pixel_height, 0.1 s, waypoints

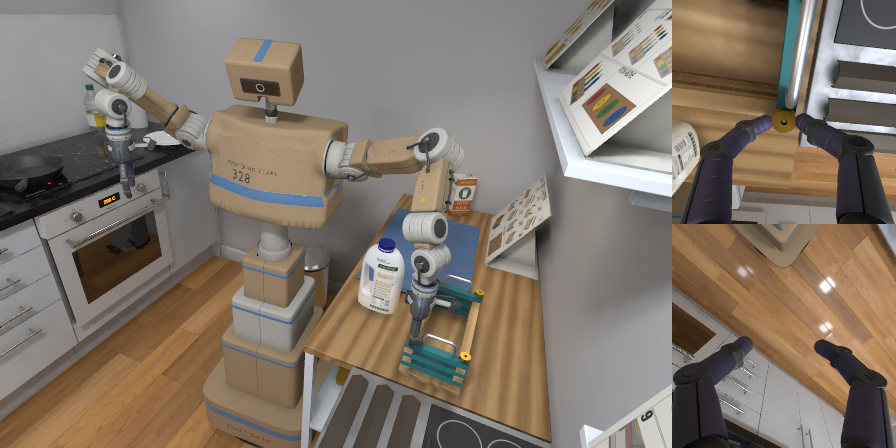R -558 505 1016, 0 100 0, 32 0 -95, 62, tips 0 -40 146, 0 39 147. L 244 709 697, 0 100 0, -26 0 -97, 21, tips 0 19 146, 0 -19 146. Base. Camera 837, 4 50 87, 100 -7 0

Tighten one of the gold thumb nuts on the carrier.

R129187331500500500501t500500500i500501500 L412335129500501500505t500503500i500497500 B500500500
